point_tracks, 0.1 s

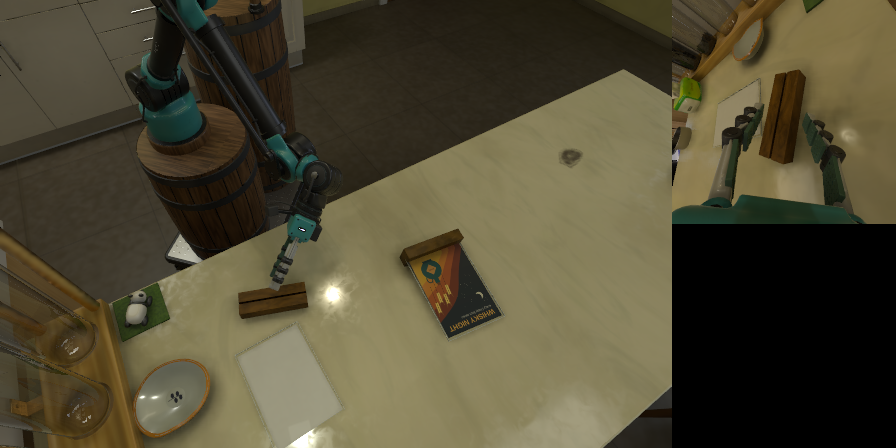R -140 123 879, -44 89 14, -14 -22 96, 60. Camera 856, 1 -57 -82
0: (297.1, 230.3, 0.862)
1: (275.3, 281.6, 0.840)
2: (275.8, 269.4, 0.917)

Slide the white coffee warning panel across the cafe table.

0: (293.5, 221.1, 0.823)
1: (271.4, 275.0, 0.806)
2: (274.1, 262.4, 0.883)
